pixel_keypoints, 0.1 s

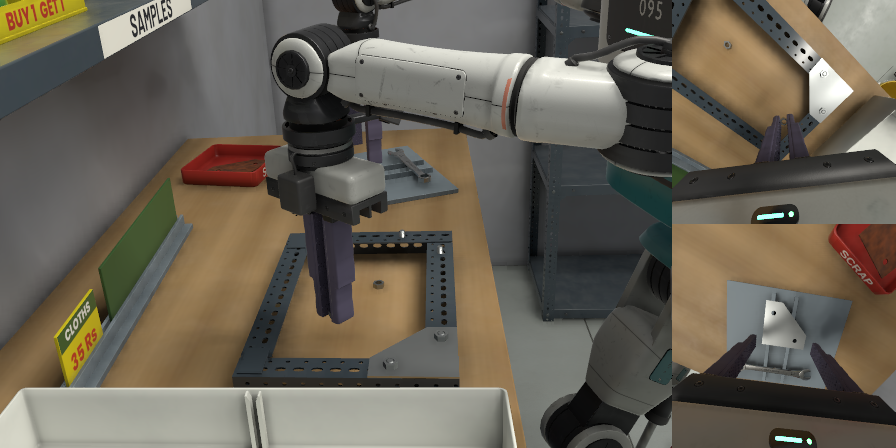R 50 -135 1311, 7 91 41, -26 -38 89, 102. L -1 86 795, 8 91 40, 67 25 -70, 12. Base. Camera 478, -7 -91 -41

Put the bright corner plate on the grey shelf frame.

R523287502538404502518374502 L489464500504624505491615495
